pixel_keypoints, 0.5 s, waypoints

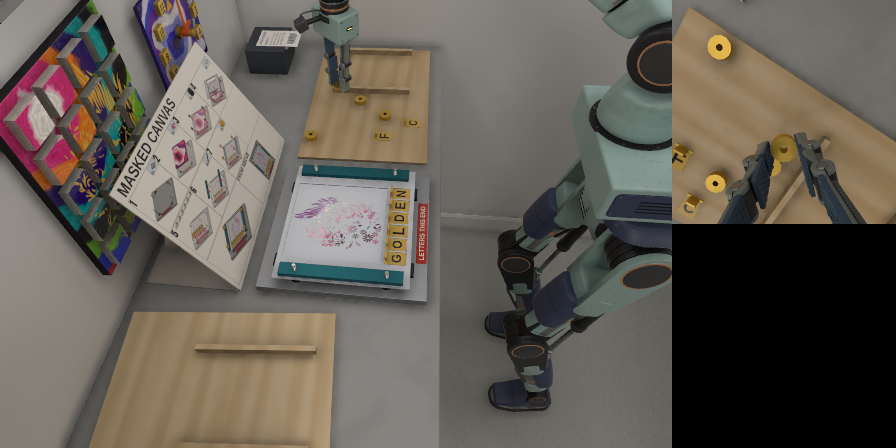R 7 -353 1188, 6 62 78, -64 -58 50, 28. Base. Camera 799, -6 -62 -78

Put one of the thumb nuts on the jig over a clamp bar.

R481282377494354393478349382 B500500500
